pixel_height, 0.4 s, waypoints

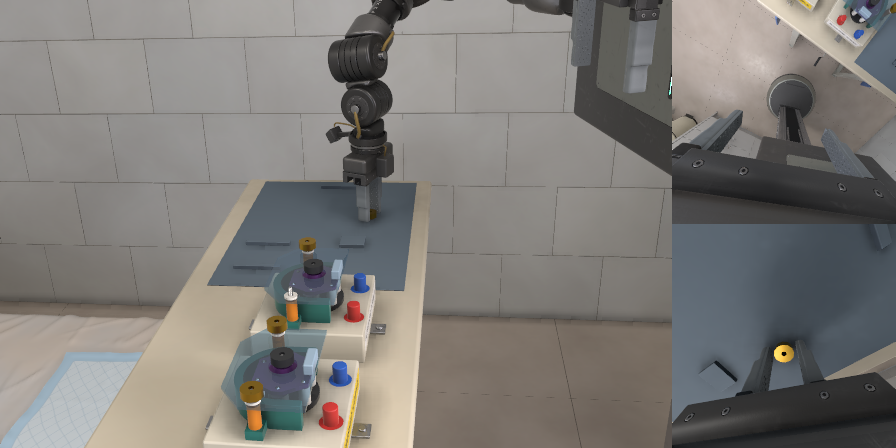R 36 607 1370, 0 100 0, 51 0 86, 33. L 282 220 854, 0 100 0, -18 0 98, 110. Base. Camera 623, -2 42 91, 100 4 0

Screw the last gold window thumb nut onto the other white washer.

R369211014500500500467 L606066403 B500500500
